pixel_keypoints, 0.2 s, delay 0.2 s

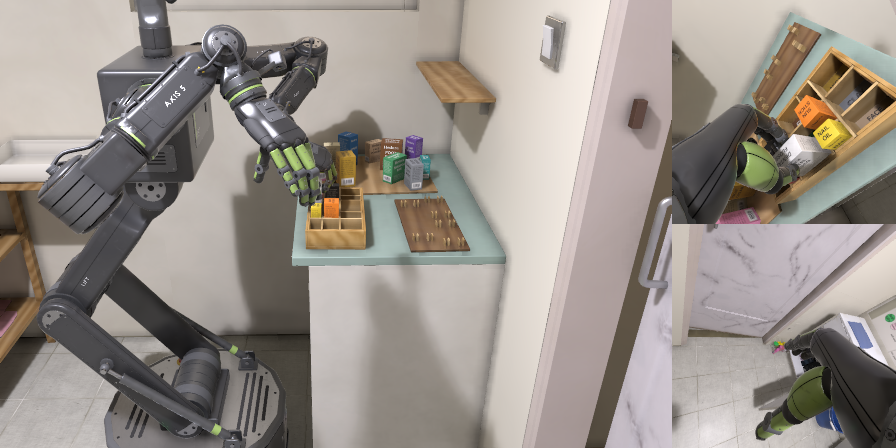R -79 -62 931, -1 89 45, 80 27 -54, 96, tips 15 -12 123, 21 106 124, 4 106 125, -13 107 122, -28 104 102. L -49 -96 1525, 0 71 71, -100 -4 3, 21, tips 16 -29 124, 21 -65 126, 4 -64 125, -10 -40 66, -21 -39 59. Base. Camera 708, 0 -89 -45

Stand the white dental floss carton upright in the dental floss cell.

R447330500t500500500 L479409512475462511485463511t501484495i500509497m500507497r500500500l501500499
